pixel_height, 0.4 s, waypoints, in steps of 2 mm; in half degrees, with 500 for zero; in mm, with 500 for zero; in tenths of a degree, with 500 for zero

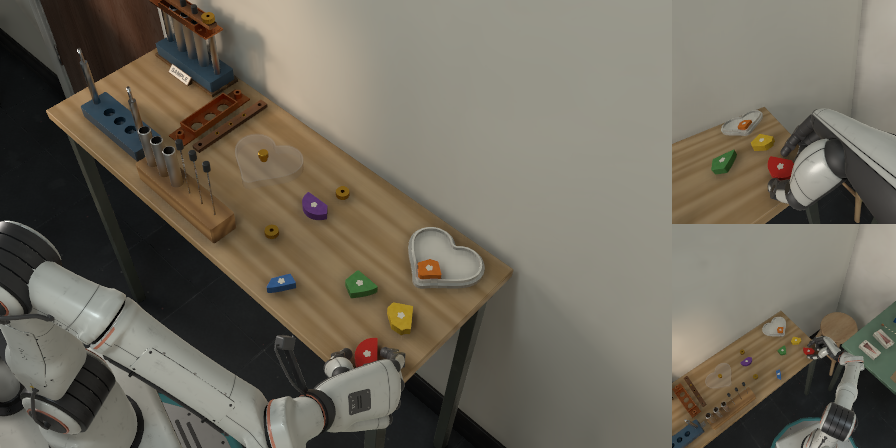R 42 1142 624, 1 68 73, 100 -3 2, 27, tips 22 33 177, 22 102 178, 9 62 105, -14 57 94, -30 55 85. Base. Camera 1968, -1 78 62, 100 1 0

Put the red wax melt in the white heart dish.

R364355412500500500490t500507500i500491500m500500500l500500500 B500500500
